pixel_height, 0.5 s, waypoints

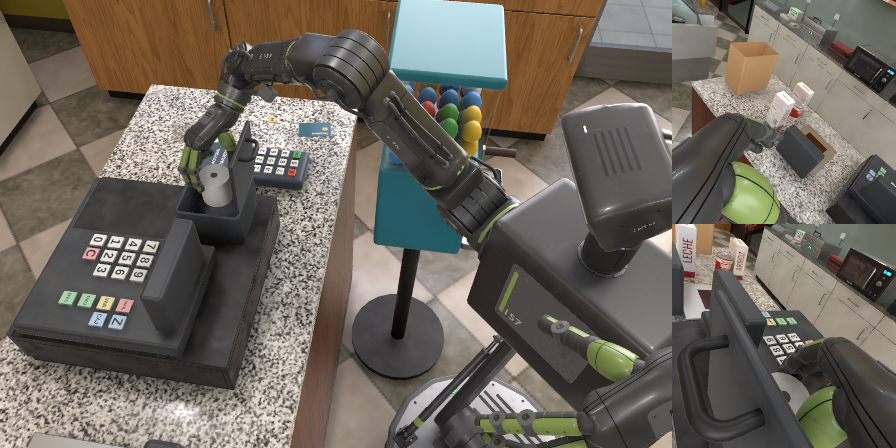R -234 787 737, 3 93 -36, -81 -19 -56, 54, tips 15 11 125, 24 81 125, 6 80 125, -10 42 56, -22 42 51. L 165 485 211, -63 57 53, 60 -9 80, 96, tips 15 12 123, 21 -106 124, 4 -106 125, -13 -107 122, -28 -104 102. Camera 1019, 0 78 62, 100 0 0

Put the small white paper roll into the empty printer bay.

R219200170500498500485t501517498i499490499m500492498r500500500l501499500 L519374534500500500500
